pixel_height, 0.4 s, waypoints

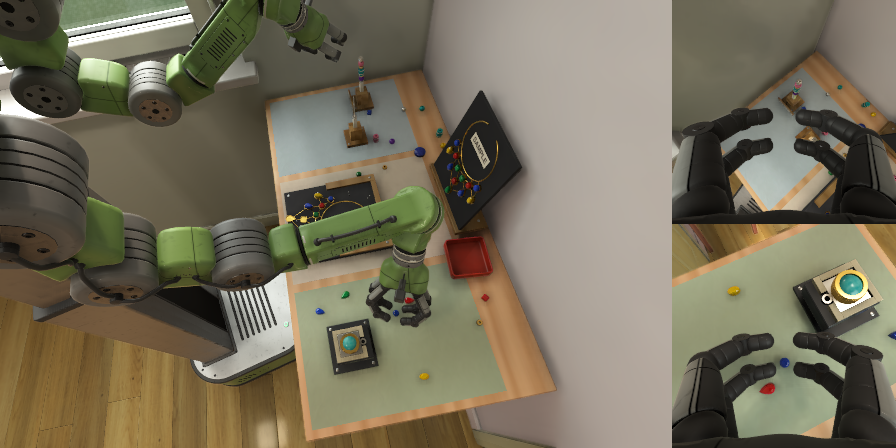R 60 767 164, -14 83 -54, -97 0 25, 18, tips 18 -17 131, 18 17 131, -18 18 131, -18 -17 131. L -70 553 736, 30 82 49, 85 0 -53, 22, tips 18 19 130, 18 -19 131, -18 -19 131, -18 19 131. Base. Camera 804, -8 89 45, 100 8 0

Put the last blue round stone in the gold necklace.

R394317015500500500497t500502500i500497500m500497500r500503500 L325046251500500500501t500501500i500500500m500500500r500500500 B500500500
